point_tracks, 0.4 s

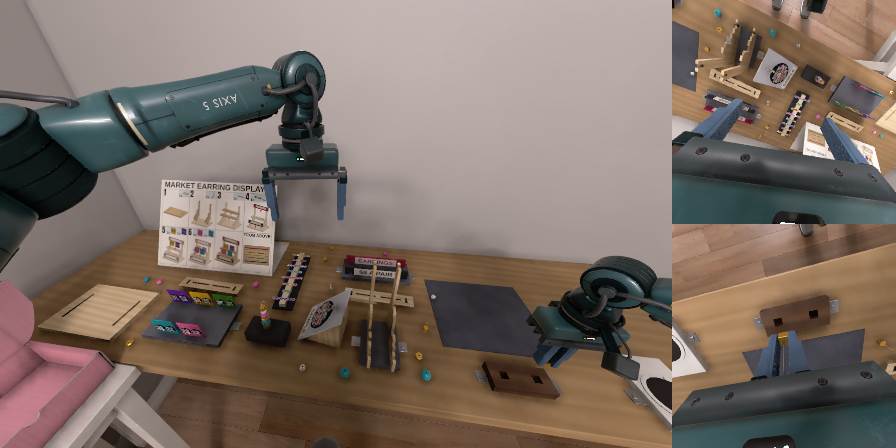R 409 261 434, 1 85 52, -99 -6 11, 13. L -52 -21 418, 0 86 52, -100 2 -3, 110. Base. Camera 537, 0 -86 -52
0: (581.2, 318.5, 0.371)
1: (555.3, 358.6, 0.432)
2: (536.7, 356.4, 0.436)
10: (302.0, 145.5, 0.356)
11: (271.8, 212.7, 0.416)
12: (341.6, 211.3, 0.421)
base: (0.000, 0.000, 0.000)

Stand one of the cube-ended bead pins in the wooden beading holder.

0: (581.6, 332.3, 0.380)
1: (555.2, 369.7, 0.441)
2: (539.4, 367.7, 0.444)
10: (302.0, 145.5, 0.357)
11: (271.8, 212.6, 0.416)
12: (341.6, 211.3, 0.421)
